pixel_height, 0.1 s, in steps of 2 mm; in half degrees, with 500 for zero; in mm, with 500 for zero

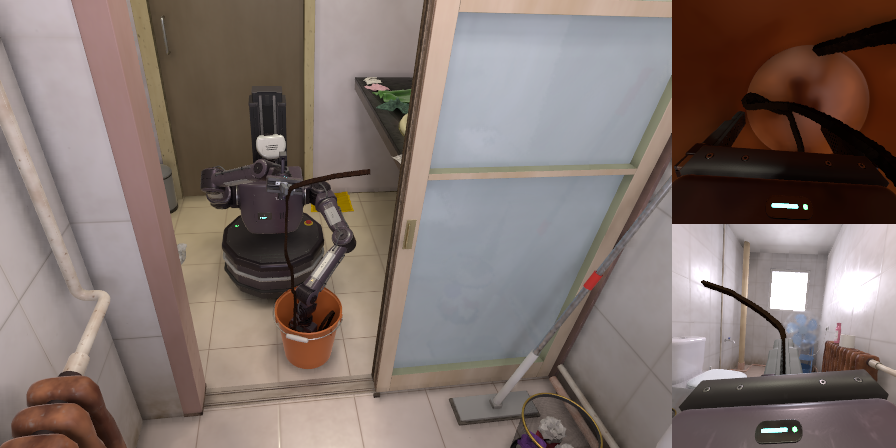R -113 643 1107, 23 -32 -92, -97 -16 -18, 4. L -86 1508 1290, -7 100 4, 87 8 -49, 110. Camera 1556, 2 56 83, 100 -4 0

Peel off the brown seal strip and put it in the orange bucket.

R288190457500500500497 L301339024500500500500
